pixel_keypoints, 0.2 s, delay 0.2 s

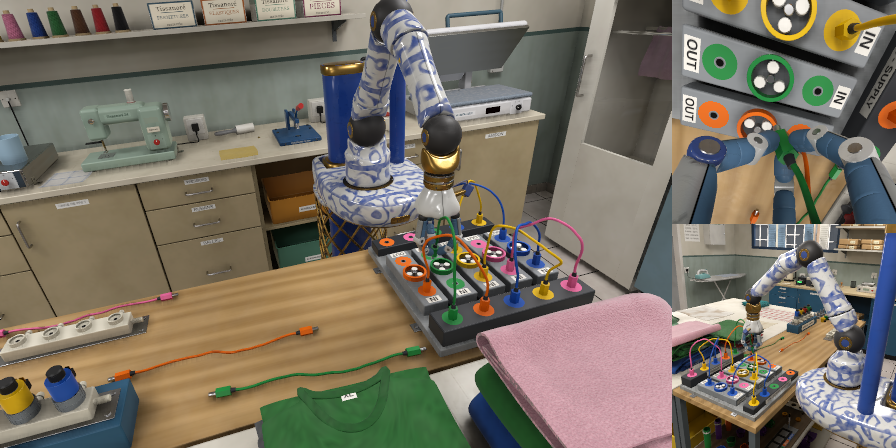R 214 54 871, 6 89 46, 5 46 -89, 9, tips 0 -13 143, 11 7 143, -11 6 143. Base. Camera 612, -7 -87 -48

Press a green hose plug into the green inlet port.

R622466520616542499617552476t500527481i466481469m535482467
